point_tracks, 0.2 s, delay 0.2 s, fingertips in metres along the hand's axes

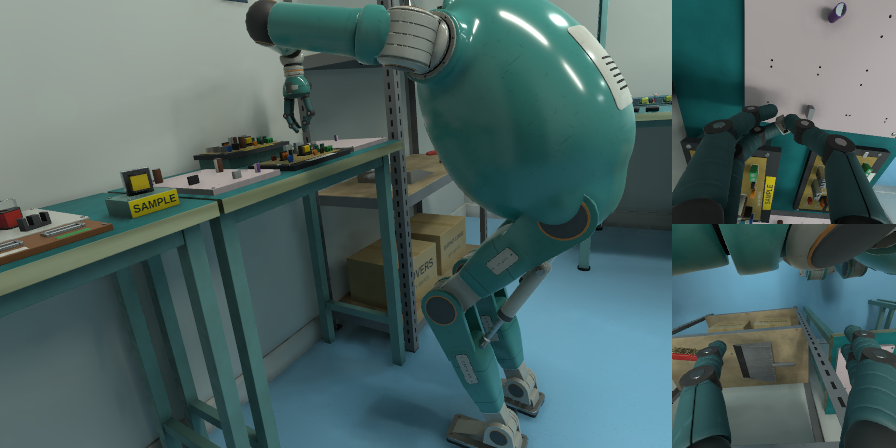R 356 -520 1245, 12 95 30, -61 31 -73, 126, tips 0 -75 146, 12 74 147, -12 74 147. L -106 -298 1269, 12 95 29, 85 5 -52, 4, tips 0 8 145, 12 -15 146, -12 -10 147. Base. Camera 949, -12 -95 -29
0: (451.8, 7.0, 1.209)
1: (462.5, 50.8, 1.298)
2: (442.8, 51.0, 1.192)
3 thumb: (0.000, -0.075, 0.146)
4 index: (0.012, 0.074, 0.147)
5 middle: (-0.012, 0.074, 0.147)
10: (294.7, 85.2, 1.234)
11: (303.8, 125.7, 1.263)
12: (297.5, 126.3, 1.275)
13 thumb: (0.000, 0.008, 0.145)
14 index: (0.012, -0.015, 0.146)
15 middle: (-0.012, -0.010, 0.147)
base: (0.000, 0.000, 0.000)

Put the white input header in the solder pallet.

0: (451.7, 6.8, 1.209)
1: (462.4, 50.6, 1.298)
2: (442.7, 50.8, 1.192)
10: (281.7, 85.3, 1.146)
11: (291.7, 128.7, 1.183)
12: (284.9, 129.7, 1.178)
13 thumb: (0.000, 0.000, 0.142)
15 middle: (-0.012, 0.000, 0.142)
